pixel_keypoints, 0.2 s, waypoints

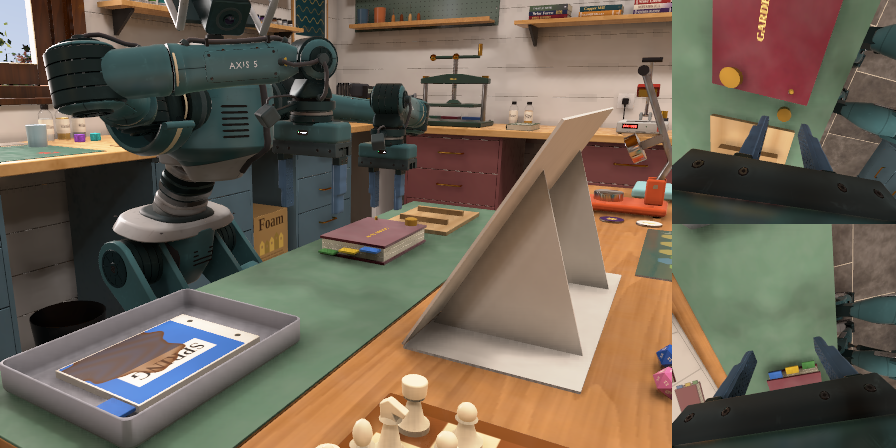R -37 -34 858, -1 97 24, -86 -13 50, 80. L 104 -44 1161, 0 97 24, -86 -13 50, 42. Base. Camera 291, 1 -97 -23

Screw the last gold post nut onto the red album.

R475347500 L550389503
